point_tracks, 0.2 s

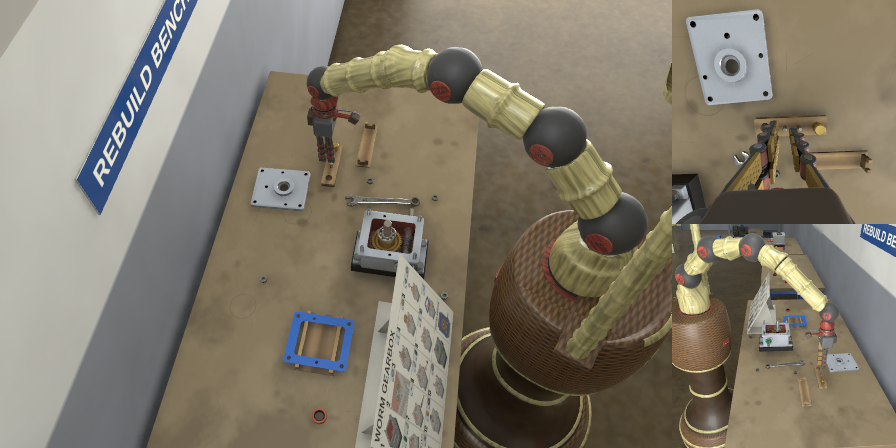R -24 -205 1763, 3 53 85, 18 -84 52, 17. Base. Camera 1465, -4 -53 -85
0: (324.9, 123.9, 1.662)
1: (325.6, 156.8, 1.754)
2: (328.0, 146.9, 1.773)
base: (0.000, 0.000, 0.000)

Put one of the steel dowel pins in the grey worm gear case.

0: (326.1, 128.8, 1.680)
1: (326.7, 161.1, 1.772)
2: (329.1, 151.2, 1.791)
